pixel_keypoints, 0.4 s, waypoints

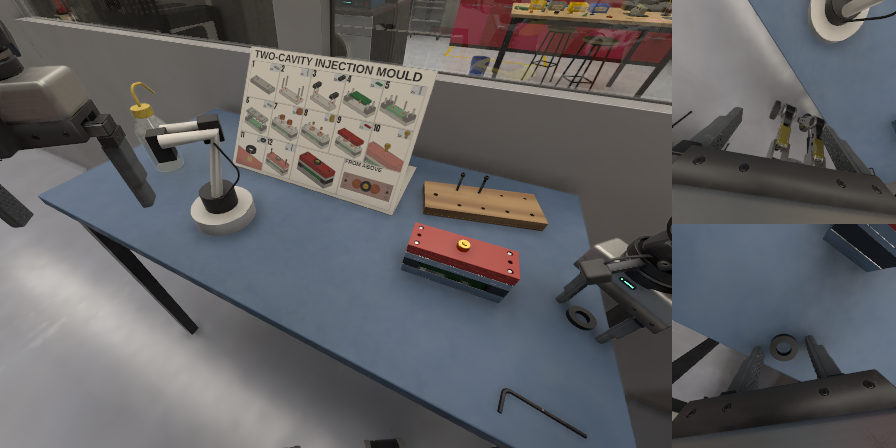R 397 145 419, 0 70 72, -31 -68 66, 58. L -269 -22 279, 0 70 71, 97 -18 18, 110. Base. Camera 1254, 0 -70 -71

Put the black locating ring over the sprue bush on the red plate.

R809569502761655526733616476 L141284501314454500175483502 B500500500
